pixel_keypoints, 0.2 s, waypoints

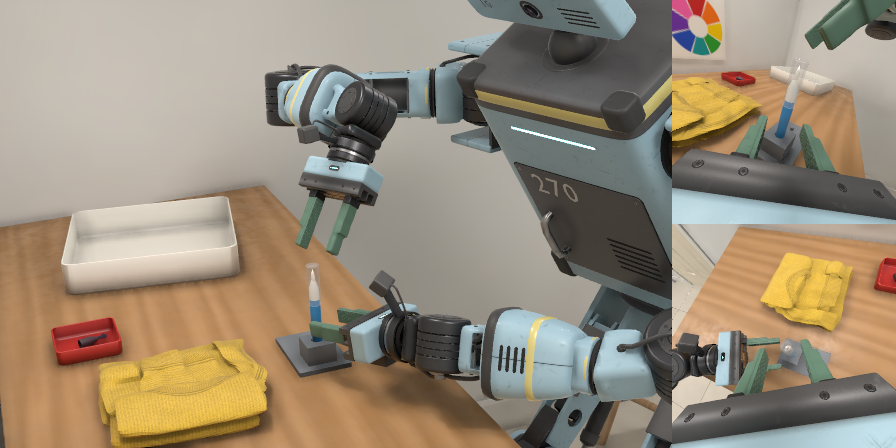R -25 26 1568, -33 93 -18, -77 -16 61, 46. L -6 142 1571, -70 -7 71, 70 -28 66, 46. Base. Camera 739, -6 -94 -34

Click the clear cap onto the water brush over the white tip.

R512382499503501499468490499 L569665486523635488491658488 B500500500
